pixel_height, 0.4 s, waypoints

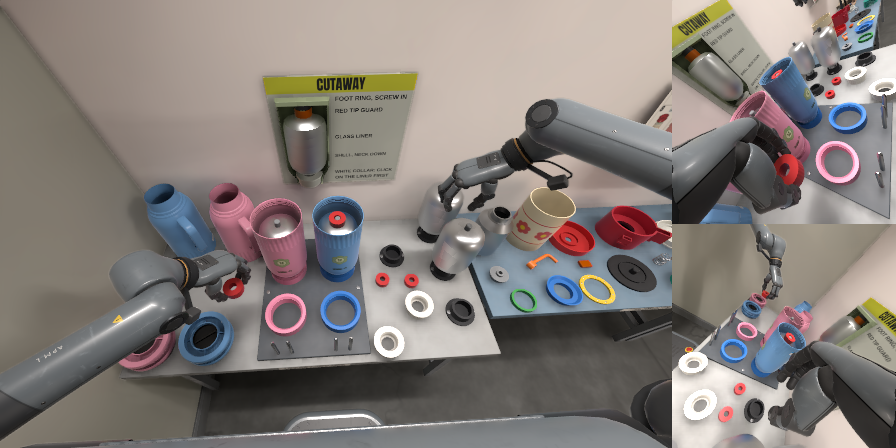R 285 491 434, 0 100 0, -99 0 15, 34, tips 17 21 123, 26 72 125, 6 72 125, -13 40 67. L -236 608 288, -1 100 0, -57 0 -82, 38, tips 17 -18 123, 26 -73 125, 6 -72 124, -14 -42 57. Base. Camera 869, 0 79 61, 100 0 0

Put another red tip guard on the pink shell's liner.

R460204378500500500501t500500500i500500500m500501500r500500499 L249237326500538500485t501485497i499508499m500507498r500501500 B500500500
